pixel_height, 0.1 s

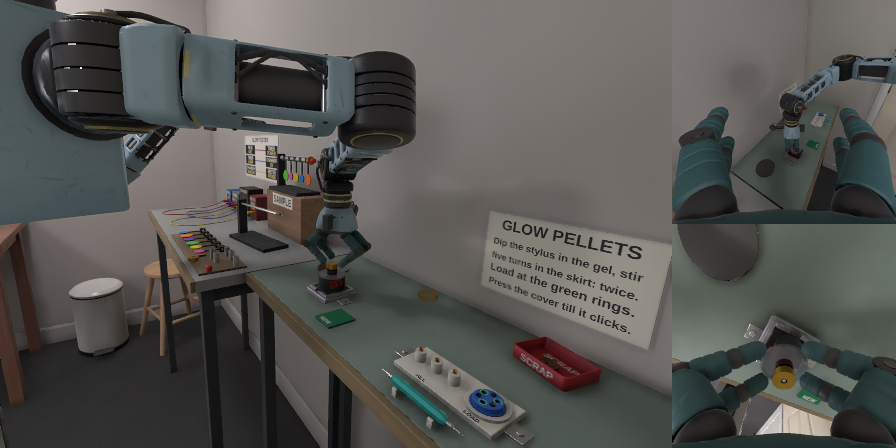R 6 260 719, 0 100 0, 89 0 -46, 30, tips 19 -23 109, 19 23 109, -19 23 109, -19 -23 109. L -223 -64 864, 88 13 -45, -46 4 -89, 112, tips 19 66 131, 19 -66 131, -19 -66 131, -19 66 131. Base. Camera 316, 0 22 97, 100 -2 0

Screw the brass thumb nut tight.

R330265057500432500499t500500500i500500500m500500500r500500500 L242114381 B500500500
